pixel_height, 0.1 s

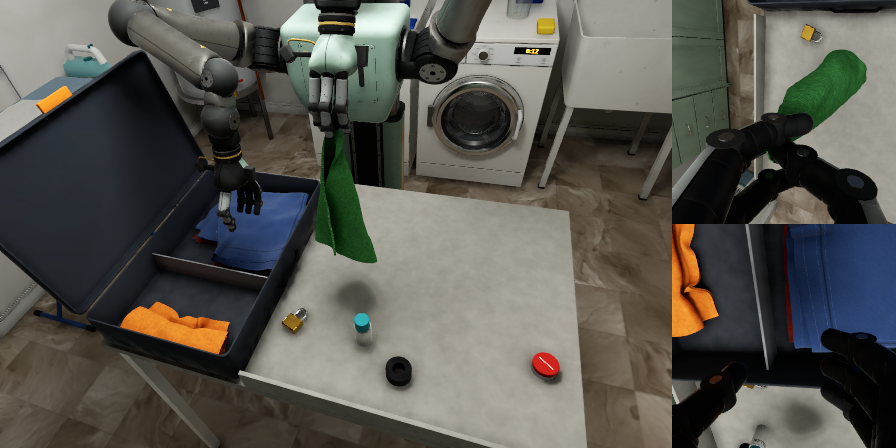R -294 649 711, -6 98 -18, 32 19 93, 56, tips 0 -38 145, 23 36 147, 0 36 147, -23 36 146. L -46 389 632, -13 91 -40, 30 42 86, 0, tips 0 -1 141, 23 11 140, 0 -16 149, -23 10 141. Base. Camera 853, -7 70 71, 99 10 0

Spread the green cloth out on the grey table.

R239215204500500500500t500500500i500500500m500500500r500500500 L346122458504499499500t500484488i500500501m500523491r500500499 B500500500
